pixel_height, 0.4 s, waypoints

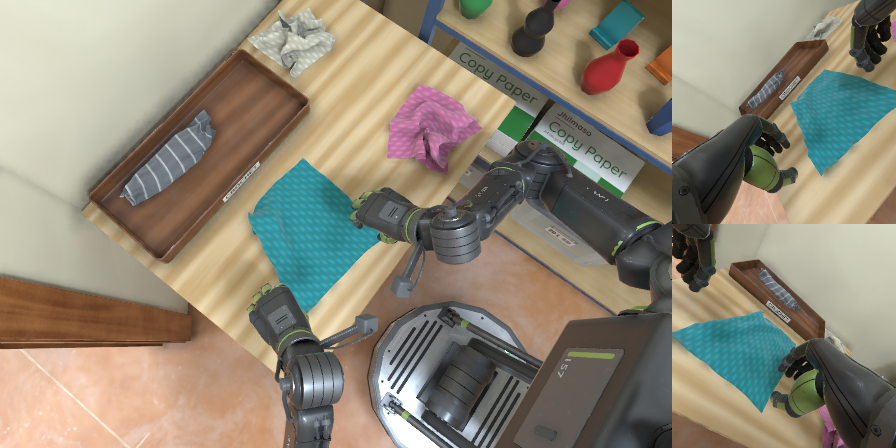R 73 825 204, -5 100 4, -80 -6 59, 30, tips 15 24 124, 21 70 125, 4 69 125, -13 70 122, -27 72 109. L -76 818 56, -4 100 4, 55 6 -83, 30, tips 15 -24 125, 21 -69 126, 4 -70 125, -12 -70 122, -28 -72 109. Base. Camera 933, 1 97 25, 100 -1 0

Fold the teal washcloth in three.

R367226104499500499500t500501500i500500500m500500500r500499500l500499500 L285306111499500499499t500500500i500500500r500500500l500500500 B503500500
